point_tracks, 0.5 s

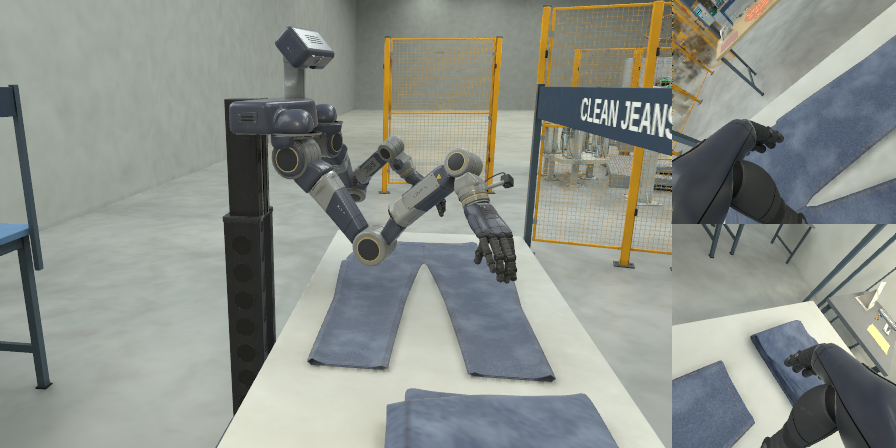R 339 93 1179, 1 97 24, 34 23 -91, 96, tips 15 -12 123, 21 106 124, 4 106 125, -13 107 122, -28 104 102. L 290 -39 1817, 0 97 24, -99 -4 14, 96, tips 15 12 123, 21 -106 124, 4 -106 125, -13 -107 122, -28 -104 102. Base. Camera 616, 0 -97 -25
0: (496.3, 211.9, 1.150)
1: (477.0, 258.5, 1.232)
2: (509.7, 274.7, 1.126)
3: (0.015, -0.012, 0.123)
4: (0.021, 0.106, 0.124)
5: (0.004, 0.106, 0.125)
6: (-0.013, 0.107, 0.122)
7: (-0.028, 0.104, 0.102)
10: (424.1, 175.4, 1.788)
11: (404.9, 210.7, 1.826)
12: (440.3, 211.9, 1.809)
13: (0.015, 0.012, 0.123)
14: (0.021, -0.106, 0.124)
15: (0.004, -0.106, 0.125)
16: (-0.013, -0.107, 0.122)
17: (-0.028, -0.104, 0.102)
base: (0.000, 0.000, 0.000)

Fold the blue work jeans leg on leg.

0: (494.9, 233.5, 1.161)
1: (475.9, 278.2, 1.243)
2: (508.1, 296.1, 1.138)
10: (423.5, 189.5, 1.799)
11: (404.6, 224.3, 1.837)
12: (439.8, 225.5, 1.821)
